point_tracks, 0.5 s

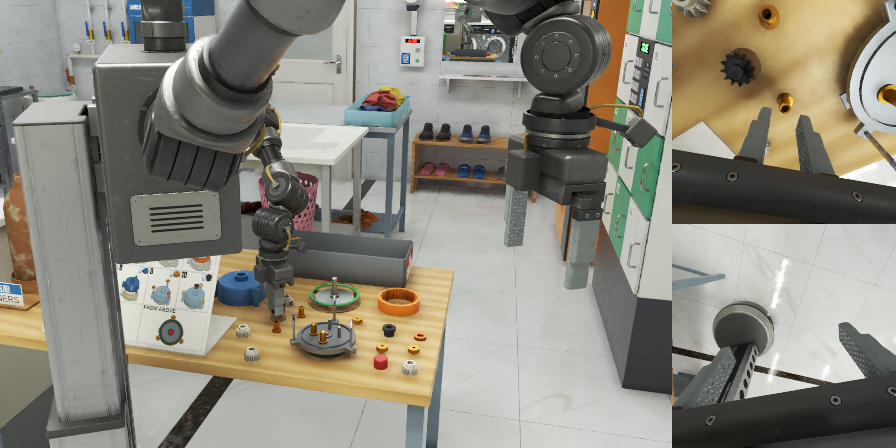R 221 33 699, -1 94 33, 26 32 -91, 110. L -144 198 1558, 0 94 33, 51 28 -81, 28. Base. Camera 765, 1 -94 -33
0: (554.9, 142.9, 0.659)
1: (510.8, 233.2, 0.758)
2: (578.3, 277.5, 0.640)
10: (273.0, 259.7, 1.518)
11: (278.9, 310.2, 1.538)
12: (270.1, 302.5, 1.577)
base: (0.000, 0.000, 0.000)

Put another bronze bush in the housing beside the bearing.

0: (555.2, 143.0, 0.659)
1: (511.0, 233.3, 0.758)
2: (578.6, 277.7, 0.639)
10: (273.8, 274.2, 1.530)
11: (279.7, 324.2, 1.550)
12: (270.9, 316.2, 1.589)
